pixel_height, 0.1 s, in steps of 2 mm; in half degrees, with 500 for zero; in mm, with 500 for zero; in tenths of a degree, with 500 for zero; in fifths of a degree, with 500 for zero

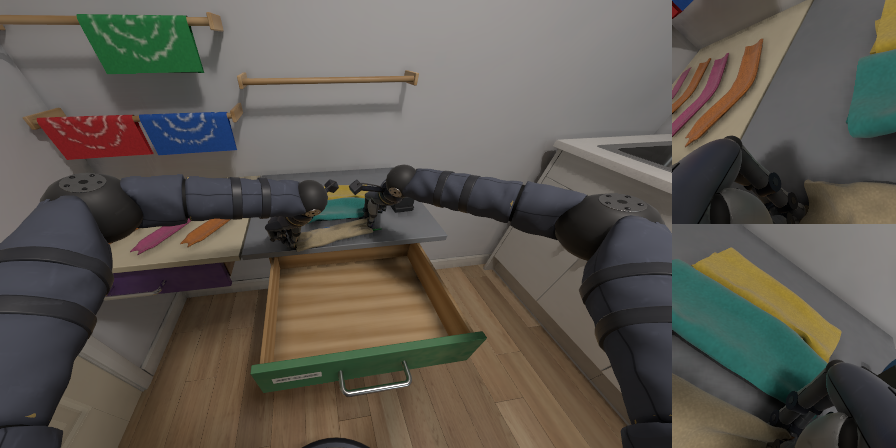R 103 436 552, -8 100 -1, -15 0 99, 0, tips 15 39 125, 24 50 125, 6 47 125, -10 41 60, -21 40 54. L -128 441 463, 1 100 1, 82 0 -58, 0, tips 14 -41 125, 23 -46 124, 6 -49 125, -10 -41 59, -22 -41 54. Base. Head 0 39. Camera 1256, 0 63 78, 100 0 0

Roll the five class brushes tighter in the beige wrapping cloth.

Rt500506499i499496498m500499499r500500499l500500500 Lt501494498i500500500m500502499r500500500l501500499 B500500500
